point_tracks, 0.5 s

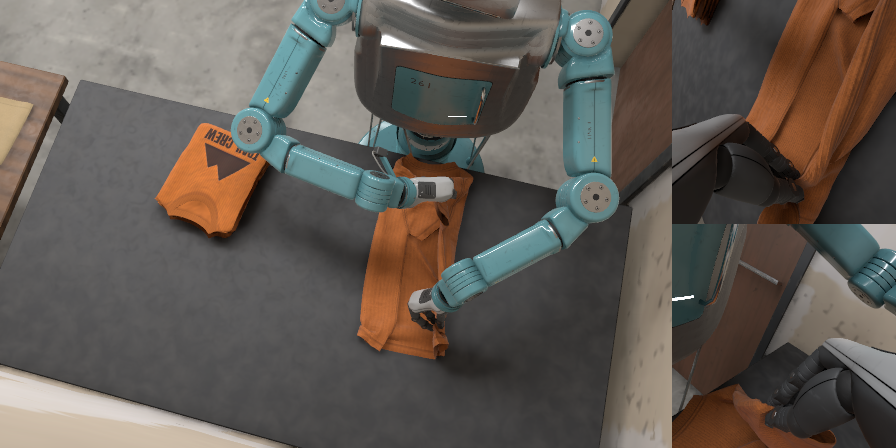R 231 -75 1506, 27 2 96, 96 0 -27, 0, tips 14 37 125, 21 49 125, 4 47 124. L 213 212 1467, 31 65 70, 88 10 -47, 0, tips 15 -37 126, 21 -53 126, 5 -53 126. Base. Camera 1528, -2 -31 -95
0: (432.0, 184.7, 1.391)
1: (434.9, 189.0, 1.509)
2: (444.0, 188.9, 1.503)
3: (0.014, 0.037, 0.125)
4: (0.021, 0.049, 0.125)
5: (0.004, 0.047, 0.124)
10: (422.1, 289.1, 1.383)
11: (438.6, 322.4, 1.462)
12: (429.7, 320.8, 1.471)
13: (0.015, -0.037, 0.126)
14: (0.021, -0.053, 0.126)
15: (0.005, -0.053, 0.126)
base: (0.000, 0.000, 0.000)

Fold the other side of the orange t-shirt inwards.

0: (403.2, 195.1, 1.439)
1: (411.8, 192.6, 1.555)
2: (420.4, 191.9, 1.548)
3: (0.017, 0.057, 0.118)
4: (0.020, 0.036, 0.119)
5: (0.004, 0.043, 0.123)
10: (409.4, 283.7, 1.414)
11: (429.4, 321.9, 1.479)
12: (421.2, 320.5, 1.490)
13: (0.017, -0.061, 0.118)
14: (0.020, -0.038, 0.121)
15: (0.005, -0.046, 0.123)
